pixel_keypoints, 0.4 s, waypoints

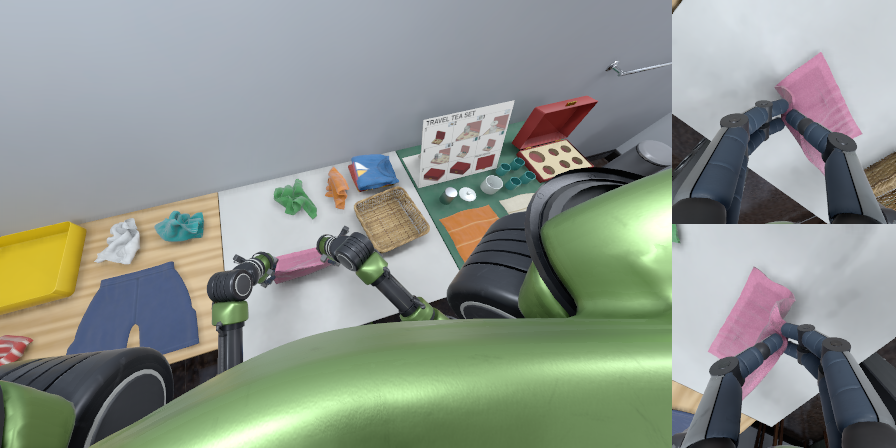R -19 115 789, -2 36 93, 85 50 -17, 0, tips 0 -10 144, 12 6 147, -12 4 147. L -218 167 763, -2 37 93, 44 -83 34, 0, tips 0 10 146, 12 -4 147, -12 -5 146. Base. Camera 1682, 0 -44 -90

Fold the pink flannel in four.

R496543516493555513498559512t500527484i500477487m500476486 L427573515438578512435586512t500471483i500523487m500522488 B500500500
